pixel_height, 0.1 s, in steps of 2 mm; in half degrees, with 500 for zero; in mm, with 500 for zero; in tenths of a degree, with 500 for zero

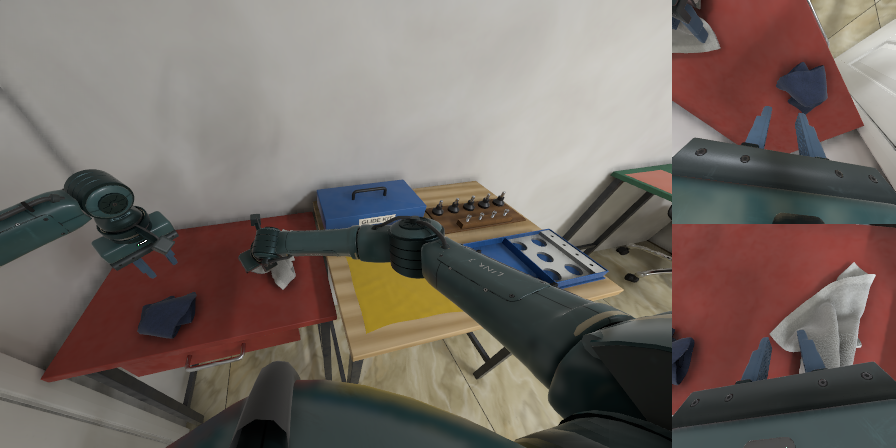R -227 520 442, -40 79 47, 76 0 65, 37. L -387 398 322, -13 98 13, -61 3 -79, 34. Base. Camera 1383, 0 65 76, 100 0 0

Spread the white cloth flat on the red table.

R257260424 L160264493500500500500 B500500500
